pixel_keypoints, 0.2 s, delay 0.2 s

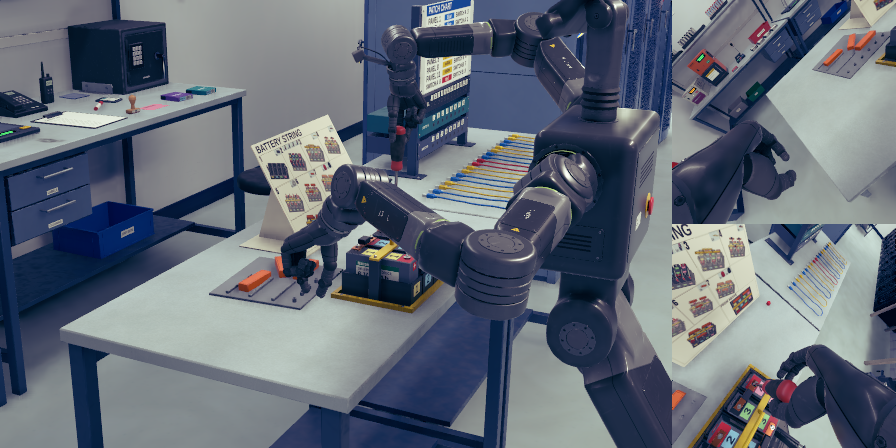R 140 -199 2153, -13 99 3, 40 3 92, 32, tips 16 24 124, 24 70 125, 6 73 125, -10 43 56, -22 42 51. L -39 107 1563, 0 95 32, 81 18 -55, 6, tips 16 -32 124, 16 -62 126, 6 -43 74, -10 -40 66, -22 -39 59. Base. Camera 792, 0 -95 -31

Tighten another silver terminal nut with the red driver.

R552293499564368498553373501t499498500i500503501m500501500r500498505l500499504 L476492500483596499469591501t500500500i500500500m500500500r500500500l500500499 B500500500
